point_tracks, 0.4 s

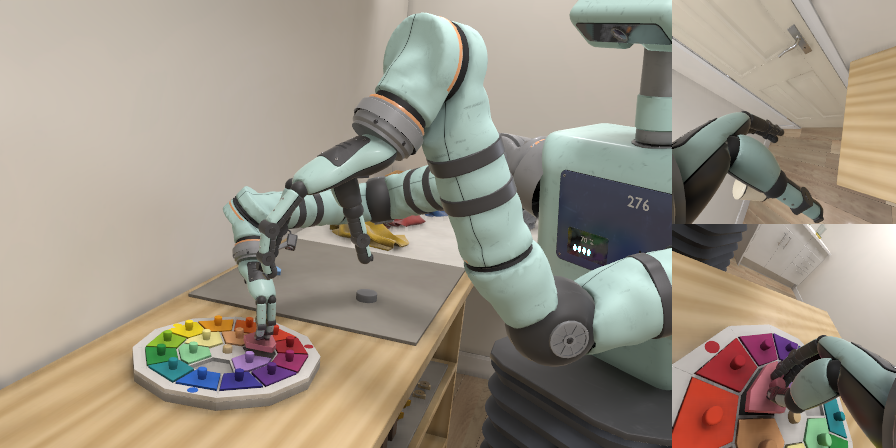R -122 176 1118, -7 97 25, 27 26 -93, 6, tips 13 30 104, 20 49 105, 5 48 105. L -16 30 606, -7 97 24, 87 -6 49, 81, tips 13 10 103, 18 -89 104, 3 -89 105. Base. Camera 504, 8 -97 -24
0: (264.4, 260.7, 1.088)
1: (259.6, 327.0, 1.130)
2: (262.2, 333.5, 1.106)
3: (0.013, 0.030, 0.104)
4: (0.020, 0.049, 0.105)
5: (0.005, 0.048, 0.105)
10: (326.2, 121.8, 0.578)
11: (364.5, 252.5, 0.631)
12: (264.9, 261.7, 0.582)
13: (0.013, 0.010, 0.103)
14: (0.018, -0.089, 0.104)
15: (0.003, -0.089, 0.105)
base: (0.000, 0.000, 0.000)

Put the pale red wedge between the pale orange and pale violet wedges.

0: (264.2, 263.4, 1.089)
1: (259.1, 330.4, 1.127)
2: (261.4, 335.3, 1.109)
3: (0.014, 0.041, 0.100)
4: (0.018, 0.043, 0.103)
5: (0.005, 0.044, 0.102)
10: (326.0, 122.0, 0.577)
11: (364.4, 252.7, 0.631)
12: (264.7, 262.0, 0.581)
